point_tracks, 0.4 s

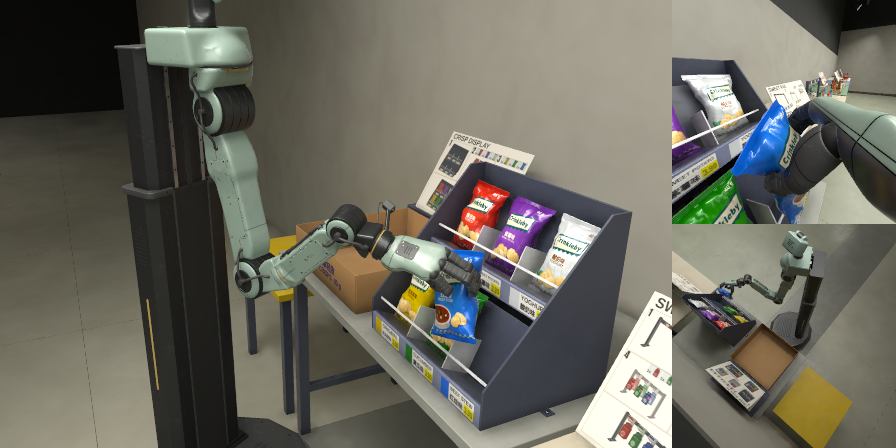R 252 126 1284, 66 62 43, 56 -3 -83, 71, tips 20 11 149, 31 101 150, 9 102 150, -13 49 78. Base. Camera 1562, -1 -94 -33
0: (421.2, 248.9, 1.233)
1: (440.1, 282.5, 1.322)
2: (471.9, 284.8, 1.247)
3: (0.020, 0.011, 0.149)
4: (0.031, 0.101, 0.150)
5: (0.009, 0.102, 0.150)
6: (-0.013, 0.049, 0.078)
base: (0.000, 0.000, 0.000)

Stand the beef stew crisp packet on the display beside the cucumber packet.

0: (450.8, 275.1, 1.222)
1: (476.1, 301.4, 1.308)
2: (499.1, 316.7, 1.226)
3: (0.019, 0.013, 0.149)
4: (0.031, 0.100, 0.150)
5: (0.009, 0.101, 0.150)
6: (-0.013, 0.049, 0.079)
base: (0.000, 0.000, 0.001)
